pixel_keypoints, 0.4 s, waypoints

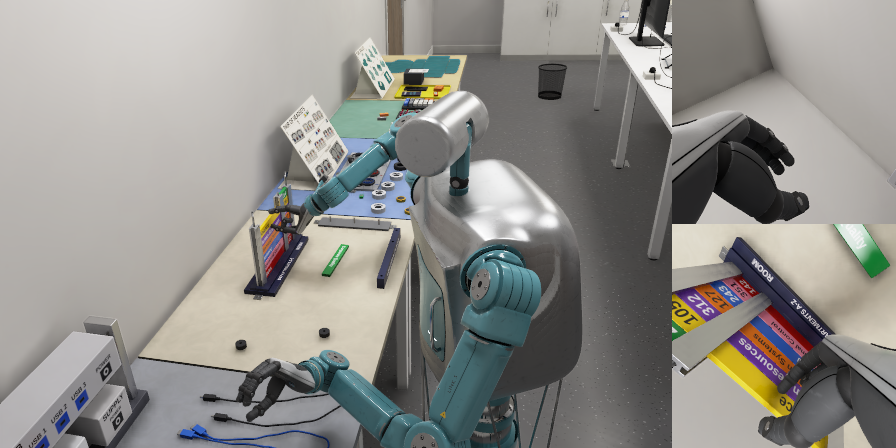R -185 -14 1795, -97 -5 25, 7 88 47, 20, tips 15 23 124, 15 70 125, 7 45 63. L -157 327 1081, -58 55 -59, 17 80 57, 32, tips 14 -23 125, 21 -70 125, 4 -70 125. Base. Camera 1005, -6 -88 -47

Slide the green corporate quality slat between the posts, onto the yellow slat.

R492496492452485494453499491t500501500i500499501m500498507 L454700500416783502408754499t500500500i500500500m500500500 B500500500
